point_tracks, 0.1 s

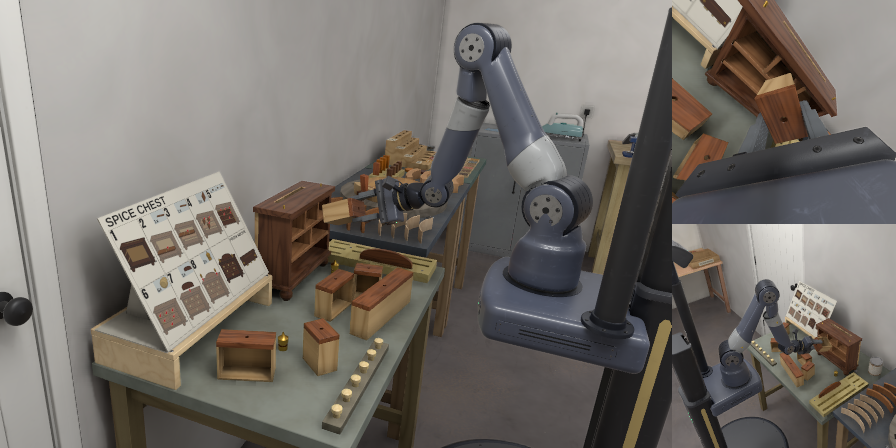R 53 -38 1401, -85 20 48, -12 -97 19, 47. Base. Camera 685, 5 -94 -35
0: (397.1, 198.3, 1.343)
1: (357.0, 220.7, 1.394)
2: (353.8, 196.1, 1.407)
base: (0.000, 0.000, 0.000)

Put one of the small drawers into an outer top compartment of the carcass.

0: (401.7, 210.6, 1.394)
1: (359.7, 222.0, 1.447)
2: (358.9, 201.6, 1.445)
